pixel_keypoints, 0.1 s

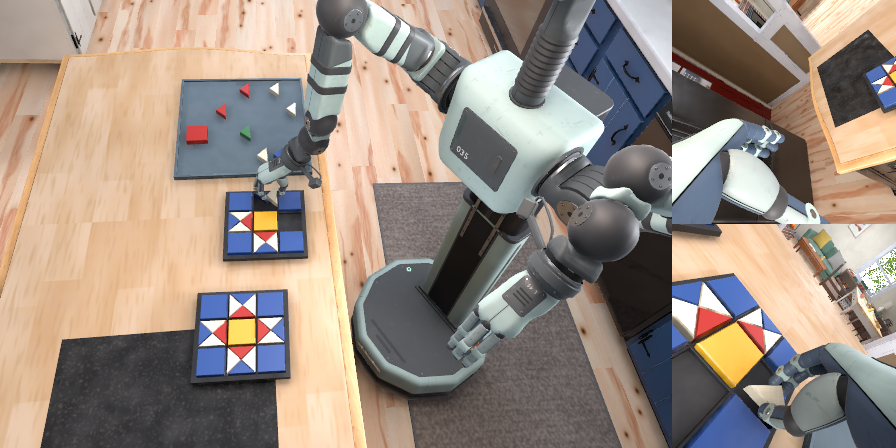R -157 -72 1210, -7 56 82, -99 6 -13, 17, tips 13 24 105, 20 54 106, 5 55 105, -8 36 47. L 196 140 660, -8 57 82, 82 -43 38, 81, tips 13 10 103, 18 -89 104, 3 -89 105, -11 -90 102. Base. Camera 1021, 8 -56 -82

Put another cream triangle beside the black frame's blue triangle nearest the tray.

R434407500440455499431455501t501510497i499495499m500496498r500500501 L676591500669624500617681501 B500500500
